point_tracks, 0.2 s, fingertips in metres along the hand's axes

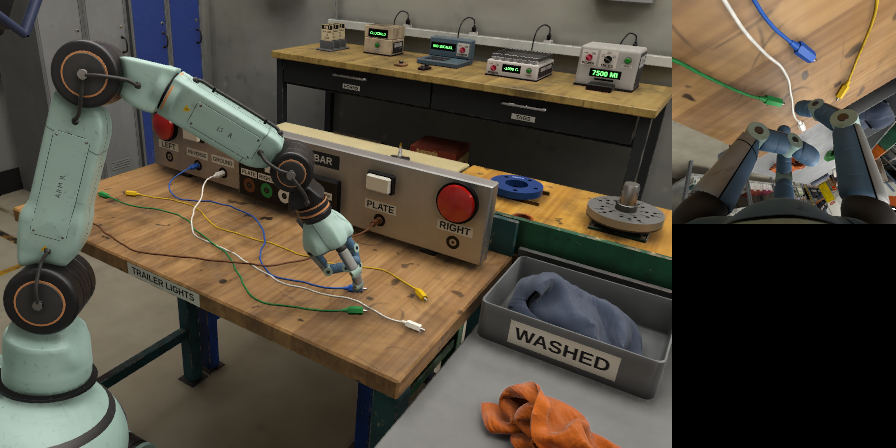R 26 109 1113, 39 83 40, 92 -36 -15, 33, tips 0 28 102, 19 12 147, -20 11 147. Base. Camera 1485, 4 -91 -42
0: (322.9, 228.2, 1.064)
1: (335.6, 285.8, 1.117)
2: (361.8, 276.0, 1.108)
3 thumb: (0.000, 0.028, 0.102)
4 index: (0.019, 0.012, 0.147)
5 middle: (-0.020, 0.011, 0.147)
base: (0.000, 0.000, 0.000)

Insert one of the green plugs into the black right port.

0: (322.4, 232.3, 1.058)
1: (334.9, 290.4, 1.109)
2: (361.2, 280.9, 1.100)
5 middle: (-0.020, 0.011, 0.146)
